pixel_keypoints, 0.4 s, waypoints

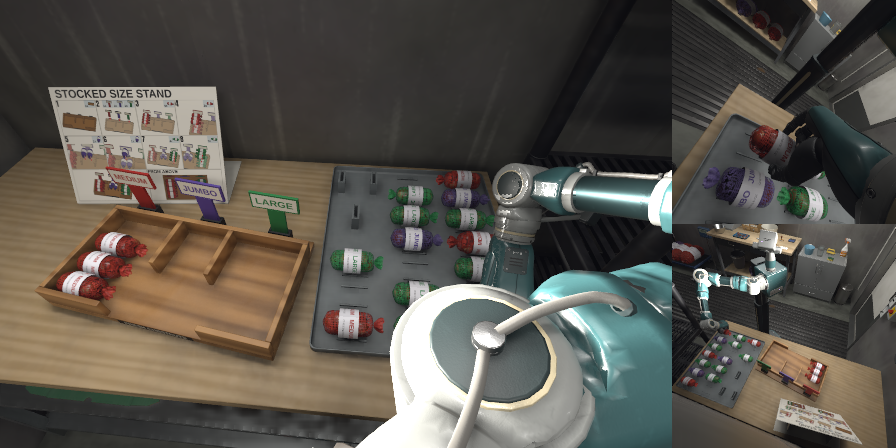R 294 150 598, 2 68 74, -22 72 -66, 32, tips 15 14 124, 15 79 126, 6 45 63, -10 42 56, -22 42 51. Base. Head -55 48. Camera 1473, 0 -67 -74

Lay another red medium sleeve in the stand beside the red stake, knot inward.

R630494551616550529606568557t501518497i502482497m500500500r499501499l500500500 B500500500 E500500
